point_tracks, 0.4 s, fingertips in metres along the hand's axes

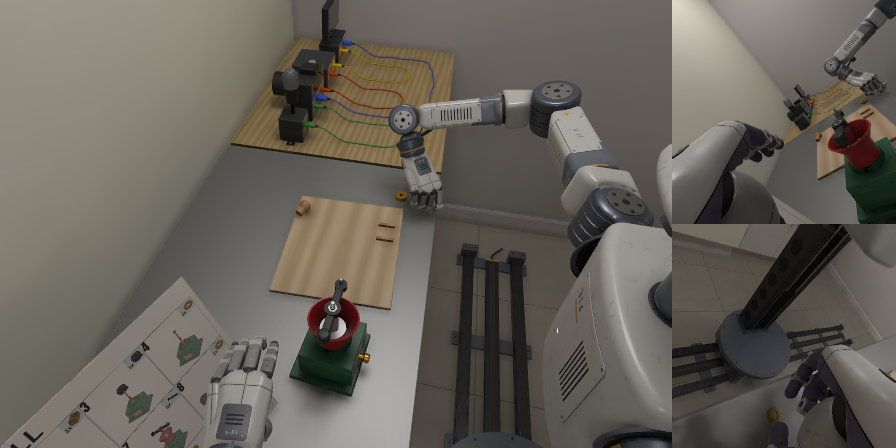R 219 -47 1191, 0 69 72, 44 65 -62, 14, tips 17 26 107, 17 67 107, 6 43 75, -10 40 66, -22 39 59. L -96 229 657, 4 15 99, -5 99 -15, 96, tips 15 12 123, 21 -106 124, 4 -106 125, -13 -107 122, -28 -104 102. Base. Camera 835, 0 -69 -72
0: (429.7, 166.8, 1.104)
1: (419.1, 200.1, 1.201)
2: (426.7, 208.5, 1.180)
3 thumb: (0.017, 0.026, 0.107)
4 index: (0.017, 0.067, 0.107)
5 middle: (0.006, 0.043, 0.075)
6 ring: (-0.010, 0.040, 0.066)
7 little: (-0.022, 0.039, 0.059)
10: (245.9, 409.4, 0.538)
11: (262.0, 433.6, 0.648)
12: (268.0, 345.9, 0.665)
13 thumb: (0.015, 0.012, 0.123)
14 index: (0.021, -0.106, 0.124)
15 middle: (0.004, -0.106, 0.125)
16 ring: (-0.013, -0.107, 0.122)
17 little: (-0.028, -0.104, 0.102)
base: (0.000, 0.000, 0.000)

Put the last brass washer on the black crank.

0: (428.8, 171.8, 1.115)
1: (418.3, 204.4, 1.212)
2: (425.8, 212.8, 1.191)
3 thumb: (0.017, 0.027, 0.106)
7 little: (-0.021, 0.039, 0.059)
10: (245.8, 409.5, 0.538)
11: (261.9, 433.7, 0.648)
12: (268.0, 346.0, 0.665)
